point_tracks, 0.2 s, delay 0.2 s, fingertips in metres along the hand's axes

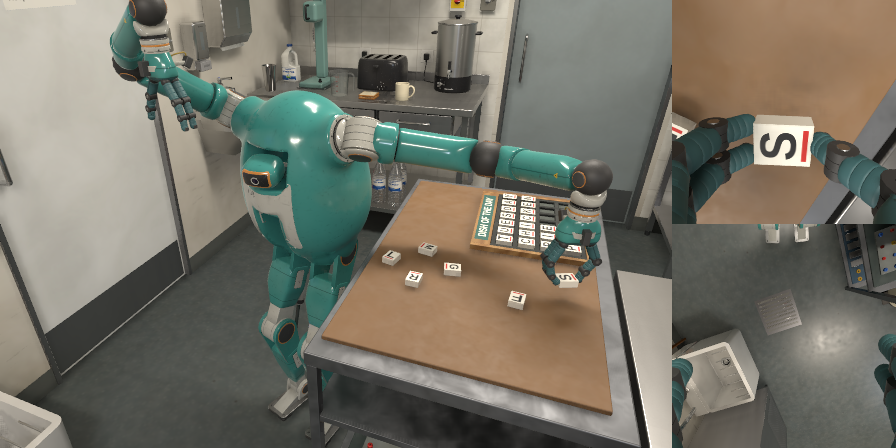R -386 -245 1105, 3 88 47, 78 27 -56, 126, tips 0 -75 146, 12 74 147, -12 74 147. L 513 116 1058, 1 89 46, 100 0 -3, 35, tips 0 26 145, 12 -27 146, -12 -26 146. Base. Camera 679, -2 -88 -47
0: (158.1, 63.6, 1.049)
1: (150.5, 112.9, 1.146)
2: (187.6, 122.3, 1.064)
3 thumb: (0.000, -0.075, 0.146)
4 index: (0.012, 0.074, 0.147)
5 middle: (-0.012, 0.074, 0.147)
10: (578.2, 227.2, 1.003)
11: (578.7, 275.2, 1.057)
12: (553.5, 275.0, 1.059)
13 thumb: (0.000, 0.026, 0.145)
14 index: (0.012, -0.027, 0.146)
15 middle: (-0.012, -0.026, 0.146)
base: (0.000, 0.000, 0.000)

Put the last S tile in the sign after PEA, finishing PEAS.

0: (158.2, 63.5, 1.049)
1: (150.6, 112.8, 1.146)
2: (187.7, 122.2, 1.064)
10: (580.8, 199.6, 1.083)
11: (578.3, 246.0, 1.135)
12: (560.6, 244.9, 1.140)
13 thumb: (0.000, 0.017, 0.143)
14 index: (0.012, -0.020, 0.145)
15 middle: (-0.012, -0.019, 0.145)
